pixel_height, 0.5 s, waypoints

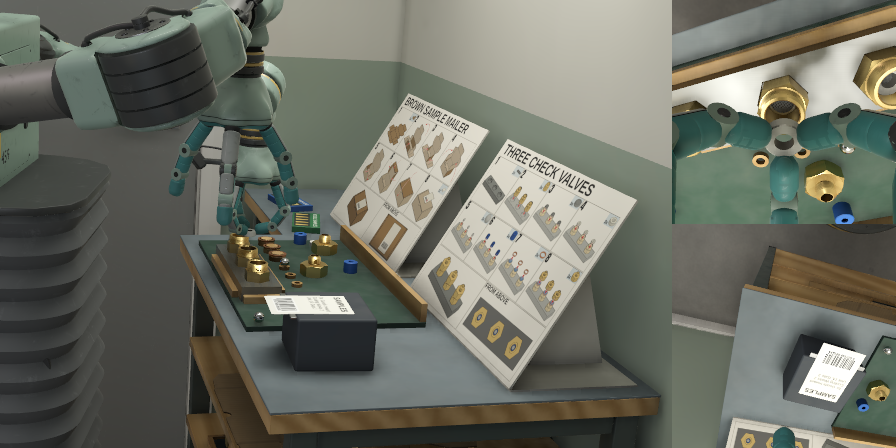R -103 316 1316, 0 100 0, 0 0 100, 142, tips 0 -82 147, 71 41 147, -71 41 147. L -108 485 1782, 0 100 0, -49 -1 87, 18, tips 0 17 132, 15 -8 132, -15 -8 132. Base. Camera 572, 2 25 97, 100 -7 0

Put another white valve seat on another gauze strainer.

R230196256500500500500 L248236079500500499485t500498499i496501497m503502498 B500500500
